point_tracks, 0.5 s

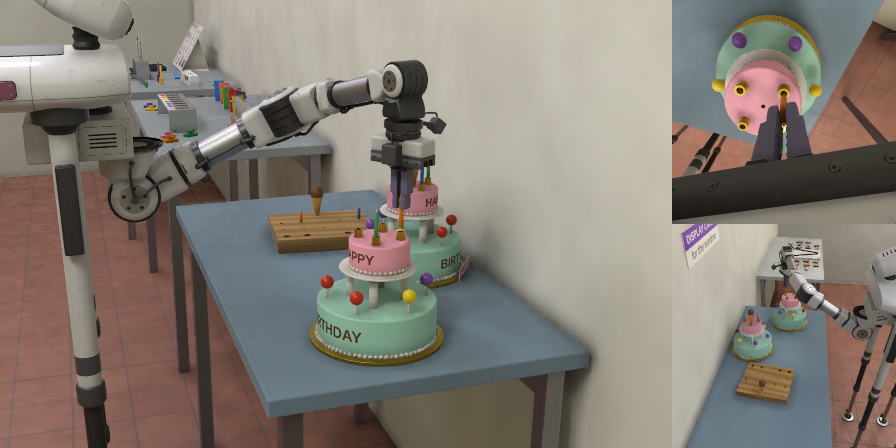R 120 -41 1552, 0 95 30, 78 19 -60, 7. Base. Camera 709, 0 -95 -30
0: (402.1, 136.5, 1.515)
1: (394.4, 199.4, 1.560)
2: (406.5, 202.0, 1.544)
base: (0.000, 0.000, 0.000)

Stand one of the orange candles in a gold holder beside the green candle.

0: (401.9, 142.4, 1.519)
1: (395.8, 205.4, 1.562)
2: (404.7, 207.3, 1.550)
